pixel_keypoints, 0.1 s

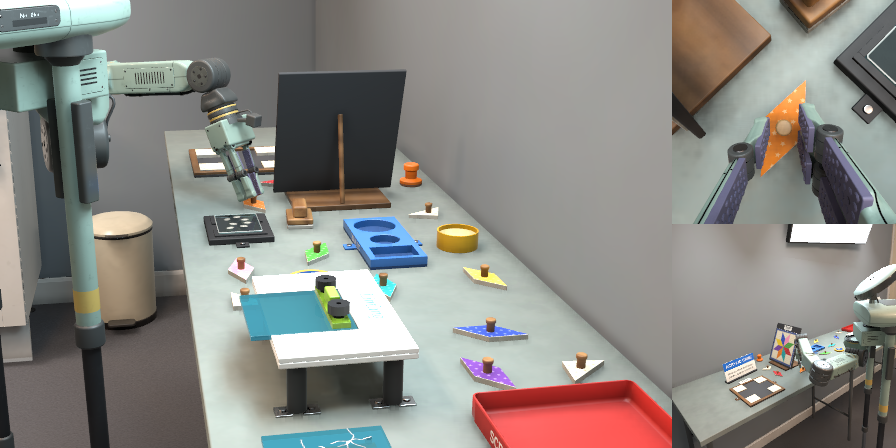R -174 -72 2062, 35 94 5, -56 25 -79, 26. Base. Camera 589, 1 -95 -30

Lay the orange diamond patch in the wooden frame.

R394364500419444496412448505 B500500500
